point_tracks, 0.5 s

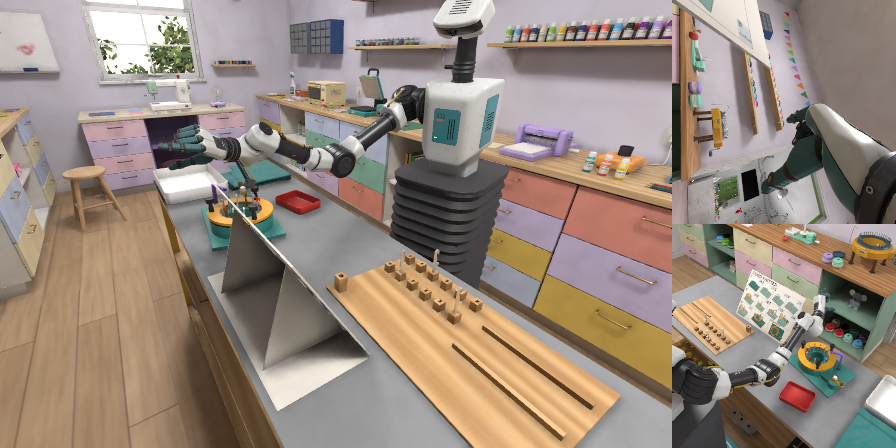R -392 -157 762, -89 31 -34, 28 -22 -93, 72, tips 15 -12 123, 16 106 124, 6 44 75, -10 40 67, -21 39 59. Base. Camera 504, 1 -89 -46
0: (219.5, 144.6, 0.803)
1: (171.6, 163.9, 0.804)
2: (163.8, 147.5, 0.719)
3: (0.015, -0.012, 0.123)
4: (0.016, 0.106, 0.124)
5: (0.006, 0.044, 0.075)
6: (-0.010, 0.040, 0.067)
7: (-0.021, 0.039, 0.059)
base: (0.000, 0.000, 0.000)

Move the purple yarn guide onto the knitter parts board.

0: (204.8, 139.5, 0.853)
1: (177.4, 174.6, 0.887)
2: (163.5, 167.7, 0.796)
6: (-0.010, 0.040, 0.066)
7: (-0.022, 0.039, 0.060)
